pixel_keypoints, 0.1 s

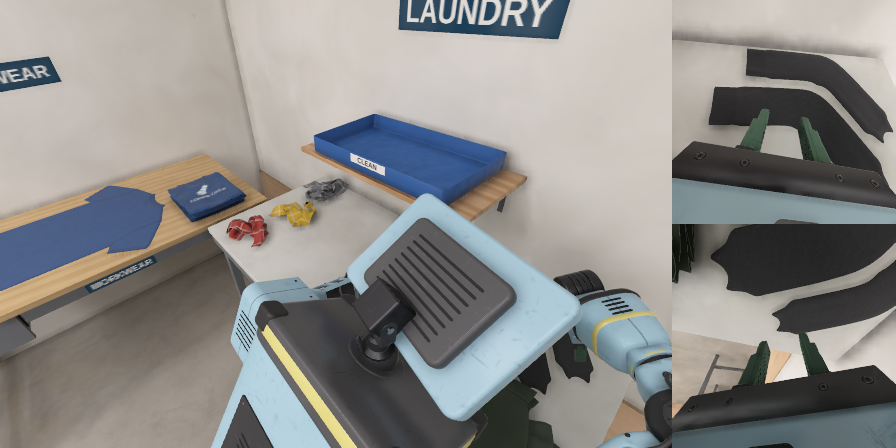R 590 303 803, 35 79 50, 26 -59 76, 41. L 463 214 968, 67 35 66, 46 50 -73, 41. Base. Camera 860, -6 -80 -59

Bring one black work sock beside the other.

R739634521 L646585533668608531652588530 B500500500
